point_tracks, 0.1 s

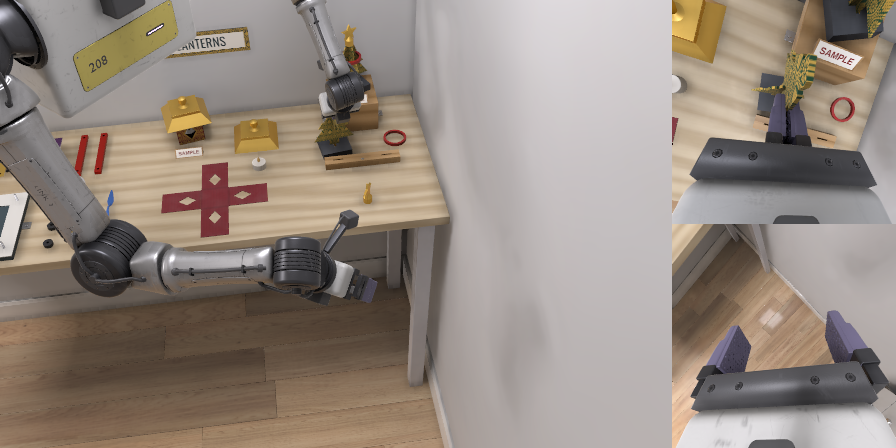R 12 101 1249, 41 23 88, 85 25 -46, 94. L -1 -291 1841, -12 11 99, 96 -22 14, 3. Base. Camera 1263, -4 -70 -72
0: (311.7, 269.0, 1.143)
1: (314.7, 271.9, 1.276)
2: (370.6, 290.6, 1.223)
10: (340.7, 96.6, 1.723)
11: (338.8, 109.0, 1.843)
12: (330.4, 110.7, 1.839)
base: (0.000, 0.000, 0.000)

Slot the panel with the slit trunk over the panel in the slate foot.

0: (311.5, 269.2, 1.143)
1: (314.5, 272.1, 1.275)
2: (370.4, 290.8, 1.223)
10: (340.4, 98.8, 1.727)
11: (338.1, 111.5, 1.847)
12: (330.6, 113.0, 1.844)
